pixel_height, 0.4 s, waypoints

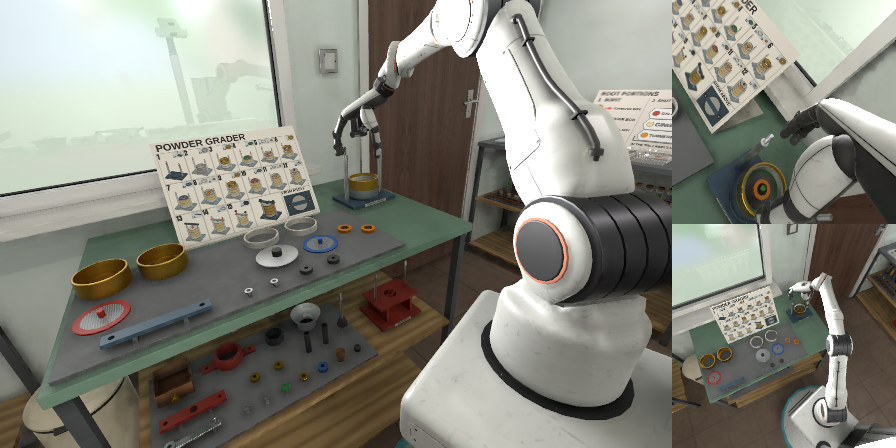R 59 215 1007, 0 100 0, -85 0 53, 114, tips 21 -1 177, 34 134 178, 9 134 178, -14 58 94, -30 56 84. Base. Camera 392, -2 43 90, 100 6 0

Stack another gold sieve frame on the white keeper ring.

R321162168500498500499t500501500i500500500m500500500l500500500 B500500500
